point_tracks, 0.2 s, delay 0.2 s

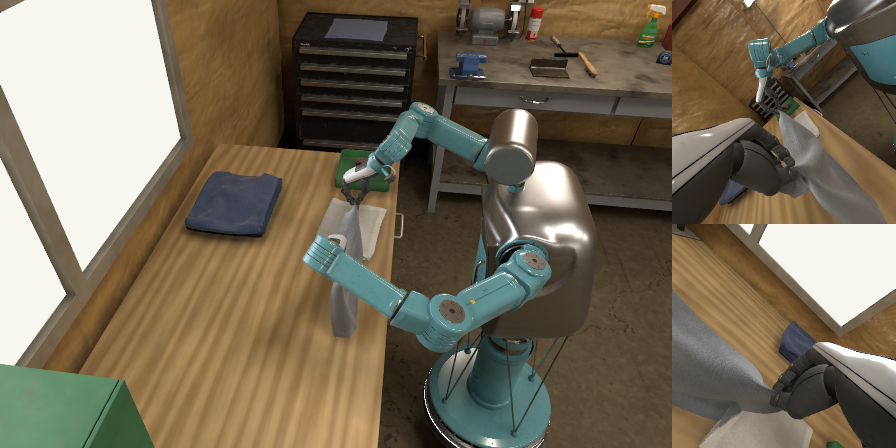R 59 -70 1546, 0 77 64, -98 -14 16, 0, tips 16 40 124, 20 55 125, 5 55 125. L 4 107 1286, 2 63 78, -11 78 -62, 0, tips 16 -42 123, 21 -58 126, 3 -53 124. Base. Camera 1979, 1 -77 -64
0: (355.5, 166.4, 1.469)
1: (357.7, 200.2, 1.544)
2: (351.1, 199.3, 1.547)
3: (0.016, 0.040, 0.124)
4: (0.020, 0.055, 0.125)
5: (0.005, 0.055, 0.125)
10: (335.8, 236.8, 1.192)
11: (336.2, 269.0, 1.279)
12: (337.0, 262.4, 1.292)
13: (0.016, -0.042, 0.123)
14: (0.021, -0.058, 0.126)
15: (0.003, -0.053, 0.124)
base: (0.000, 0.000, 0.000)

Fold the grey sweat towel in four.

0: (358.2, 165.0, 1.462)
1: (360.1, 199.1, 1.537)
2: (353.7, 197.8, 1.542)
3: (0.021, 0.076, 0.103)
4: (0.019, 0.030, 0.112)
5: (0.005, 0.042, 0.119)
10: (321.9, 231.9, 1.190)
11: (322.9, 265.7, 1.275)
12: (323.5, 259.2, 1.288)
13: (0.020, -0.075, 0.104)
14: (0.019, -0.031, 0.112)
15: (0.005, -0.043, 0.118)
